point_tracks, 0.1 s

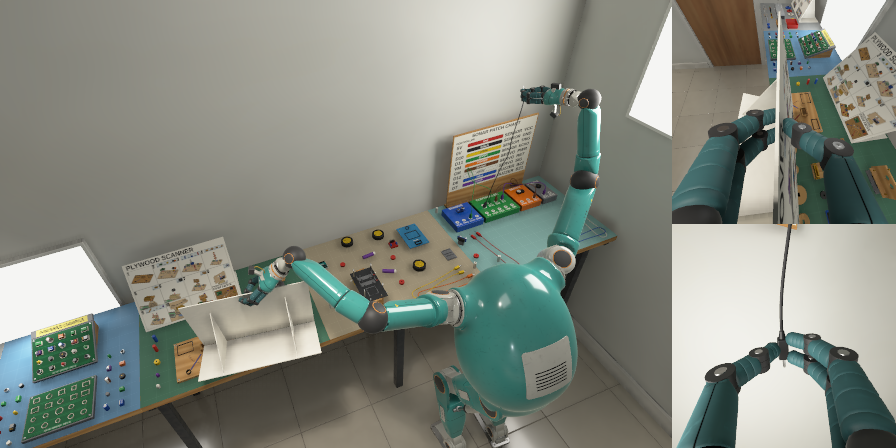R 725 -502 1650, -60 -33 73, -76 52 -39, 5, tips 0 -12 144, 12 10 146, -12 10 146. L -299 242 1420, -72 59 36, -17 -65 74, 0, tips 0 5 145, 12 -11 145, -12 -6 145. Base. Camera 2305, -8 -75 -66
0: (555.5, 95.1, 1.562)
1: (526.9, 90.3, 1.655)
2: (523.0, 93.0, 1.645)
3: (0.000, -0.012, 0.144)
4: (0.012, 0.010, 0.146)
5: (-0.012, 0.010, 0.146)
10: (268.5, 276.6, 1.377)
11: (244.1, 294.2, 1.428)
12: (244.2, 298.9, 1.413)
13: (0.000, 0.005, 0.145)
14: (0.012, -0.011, 0.145)
15: (-0.012, -0.006, 0.145)
base: (0.000, 0.000, 0.000)

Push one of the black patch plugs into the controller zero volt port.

0: (555.7, 95.1, 1.562)
1: (526.7, 90.6, 1.654)
2: (523.6, 92.7, 1.646)
3: (0.000, 0.016, 0.128)
4: (0.012, -0.016, 0.131)
5: (-0.012, -0.015, 0.132)
10: (268.7, 276.3, 1.377)
11: (244.3, 294.0, 1.427)
12: (244.3, 298.7, 1.412)
13: (0.000, -0.021, 0.128)
14: (0.012, 0.012, 0.134)
15: (-0.012, 0.021, 0.128)
base: (-0.003, -0.024, 0.000)
